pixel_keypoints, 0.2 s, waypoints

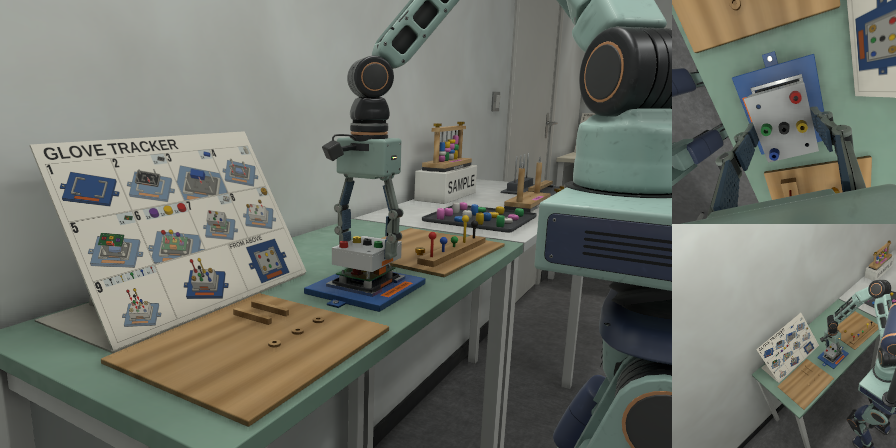R 55 34 979, 0 98 21, -83 -12 54, 79. Base. Camera 1147, 1 -98 -22

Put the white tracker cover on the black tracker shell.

R531429501552536504510525498 B500500500
